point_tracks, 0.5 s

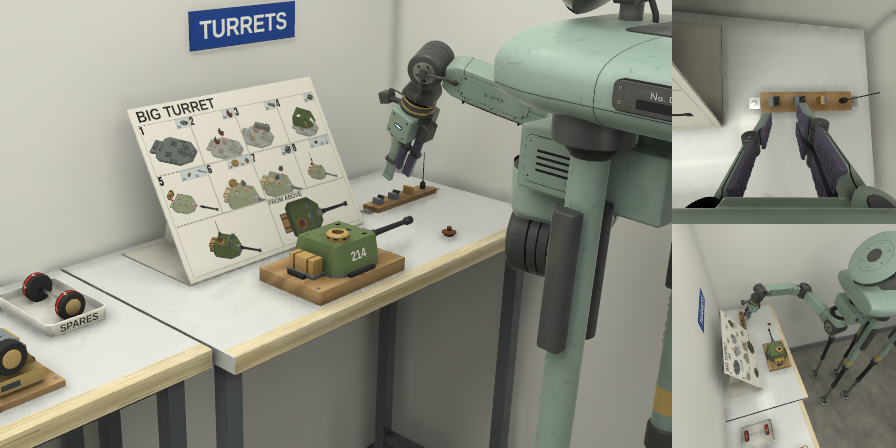R 120 -112 1815, -21 70 68, 71 -37 60, 31. Base. Camera 612, 2 -94 -34
0: (412.0, 118.6, 1.733)
1: (387.2, 170.7, 1.800)
2: (404.6, 162.0, 1.830)
base: (0.000, 0.000, 0.000)

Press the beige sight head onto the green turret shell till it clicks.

0: (424.3, 114.0, 1.840)
1: (399.5, 167.2, 1.888)
2: (415.4, 162.1, 1.923)
